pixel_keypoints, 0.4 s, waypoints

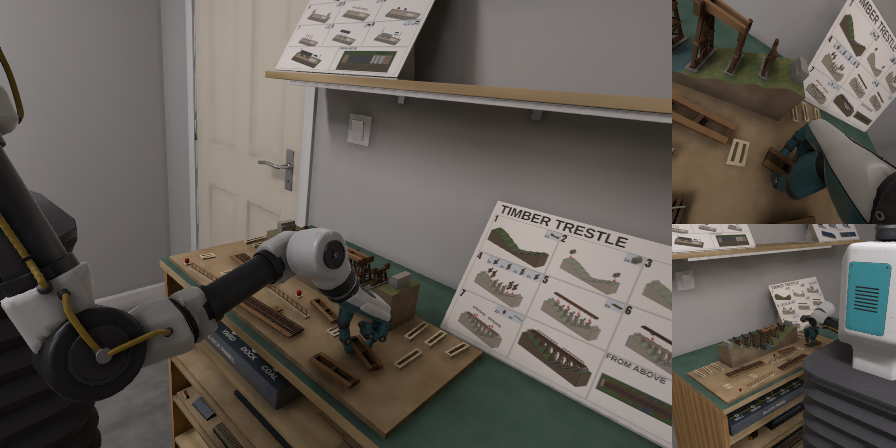R 43 218 726, -10 94 32, 91 -5 42, 13, tips 15 27 124, 15 67 125, 7 43 73, -10 40 64, -21 39 58. Base. Camera 462, 9 -94 -32

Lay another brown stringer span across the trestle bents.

R531581495518671499528668492t501518495i502484496m500500496r500500496l501501497 B500500500
